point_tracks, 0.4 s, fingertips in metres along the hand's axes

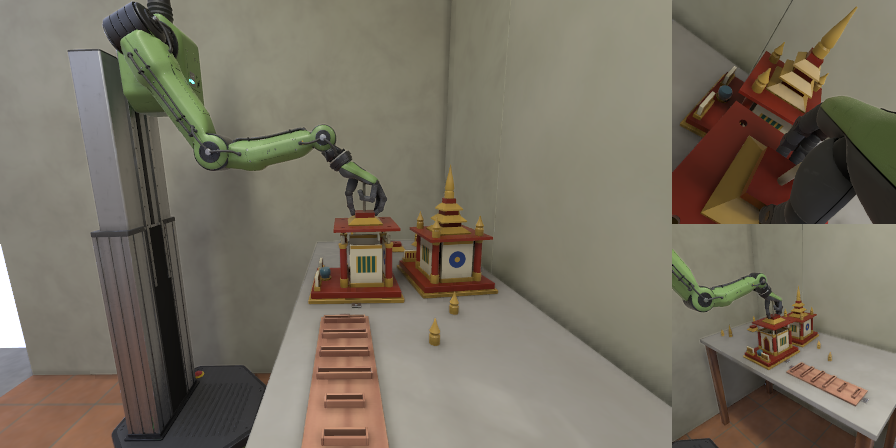R 79 -37 842, 3 98 19, 100 -3 -1, 46, tips 16 16 124, 24 78 125, 6 78 125, -10 35 64. Base. Camera 354, -3 -98 -19
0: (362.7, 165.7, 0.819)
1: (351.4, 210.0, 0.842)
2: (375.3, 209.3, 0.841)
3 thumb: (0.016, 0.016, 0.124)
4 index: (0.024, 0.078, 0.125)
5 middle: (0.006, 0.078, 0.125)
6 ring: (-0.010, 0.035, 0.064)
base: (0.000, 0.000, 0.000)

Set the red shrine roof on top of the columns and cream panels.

0: (362.5, 167.3, 0.820)
1: (353.9, 211.4, 0.843)
2: (372.4, 210.9, 0.842)
3 thumb: (0.017, 0.042, 0.118)
4 index: (0.022, 0.064, 0.123)
5 middle: (0.006, 0.065, 0.122)
6 ring: (-0.010, 0.036, 0.064)
